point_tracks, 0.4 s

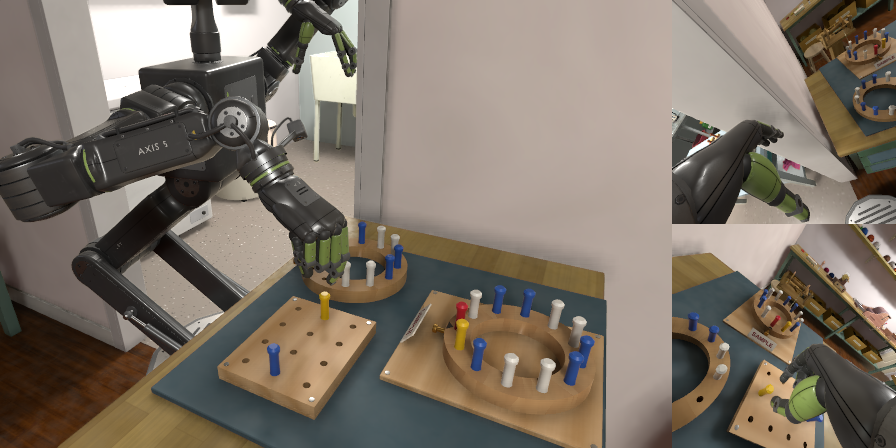R -23 66 644, 1 91 42, 86 20 -46, 11, tips 15 28 125, 15 66 125, 7 43 71, -10 41 64, -22 39 57. L -29 -332 1007, 0 90 43, -96 -12 24, 96, tips 15 12 123, 21 -106 124, 4 -106 125, -13 -107 122, -28 -104 102. Camera 441, 0 -90 -43
0: (315.6, 189.4, 0.594)
1: (308.9, 268.4, 0.652)
2: (328.2, 274.1, 0.637)
3: (0.015, 0.028, 0.125)
4: (0.015, 0.066, 0.125)
5: (0.007, 0.043, 0.071)
6: (-0.010, 0.041, 0.064)
7: (-0.022, 0.039, 0.057)
10: (321.2, 7.1, 0.955)
11: (296.1, 67.5, 1.021)
12: (347.8, 69.7, 0.993)
13: (0.015, 0.012, 0.123)
14: (0.021, -0.106, 0.124)
15: (0.004, -0.106, 0.125)
16: (-0.013, -0.107, 0.122)
17: (-0.028, -0.104, 0.102)

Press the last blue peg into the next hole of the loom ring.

0: (281.9, 217.6, 0.524)
1: (276.7, 302.9, 0.583)
2: (297.2, 310.3, 0.568)
5: (0.006, 0.043, 0.073)
6: (-0.010, 0.040, 0.066)
7: (-0.021, 0.039, 0.060)
10: (321.1, 7.1, 0.955)
11: (296.1, 67.6, 1.021)
12: (347.8, 69.7, 0.993)
